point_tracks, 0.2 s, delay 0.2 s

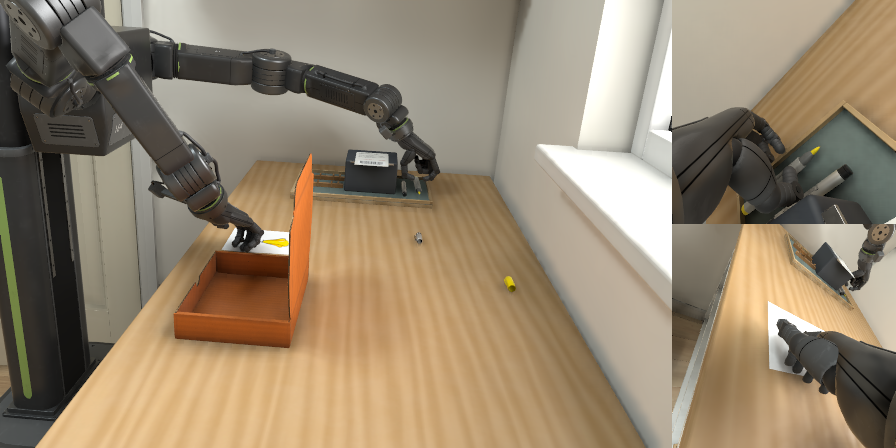R -192 55 1095, -4 93 36, 56 -28 78, 0, tips 54 80 67, 19 67 89, 4 71 93, -11 66 89, -27 58 76. L 193 -100 1462, -5 91 40, -100 -7 3, 9, tips 15 -24 91, 15 -55 91, 6 -37 62, -9 -34 55, -18 -32 50. Base. Camera 443, 5 -94 -35
0: (224.3, 189.4, 1.052)
1: (222.1, 256.1, 1.088)
2: (230.1, 252.5, 1.103)
3: (0.054, 0.080, 0.067)
4: (0.019, 0.067, 0.089)
5: (0.004, 0.071, 0.093)
6: (-0.011, 0.066, 0.089)
7: (-0.027, 0.058, 0.076)
10: (422.7, 130.8, 1.413)
11: (411.0, 180.1, 1.462)
12: (423.4, 180.9, 1.461)
13: (0.015, -0.024, 0.091)
14: (0.015, -0.055, 0.091)
15: (0.006, -0.037, 0.062)
16: (-0.009, -0.034, 0.055)
17: (-0.018, -0.032, 0.050)
base: (0.000, 0.000, 0.000)

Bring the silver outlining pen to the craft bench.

0: (225.0, 192.1, 1.055)
1: (221.9, 258.7, 1.089)
2: (229.8, 255.2, 1.105)
3: (0.055, 0.080, 0.066)
5: (0.004, 0.078, 0.098)
7: (-0.027, 0.057, 0.077)
10: (421.5, 130.1, 1.360)
11: (406.6, 180.2, 1.412)
12: (419.1, 181.1, 1.415)
15: (0.005, -0.036, 0.061)
